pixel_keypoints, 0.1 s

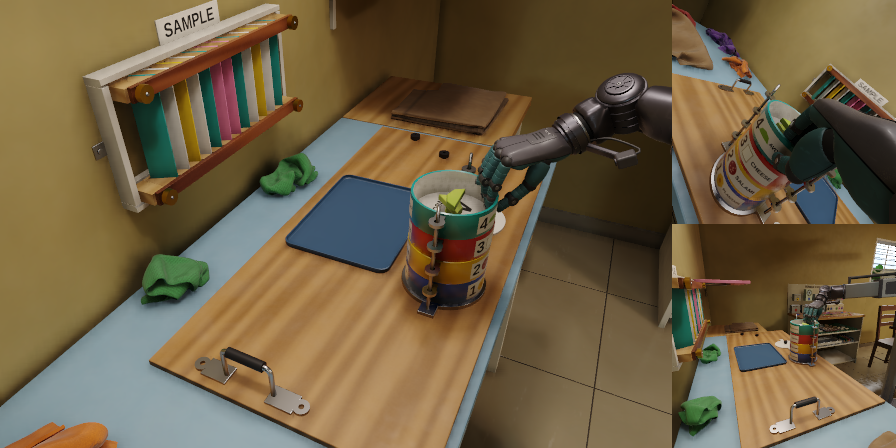R 253 -34 824, -34 79 51, -93 -22 -28, 3, tips 15 39 121, 20 60 122, 4 54 122, -12 55 119, -27 67 108. Base. Camera 640, -2 -81 -58

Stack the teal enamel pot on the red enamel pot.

R698369501662469500653465501t499509496i501495499m500498499r500499500l500499500 B500500500
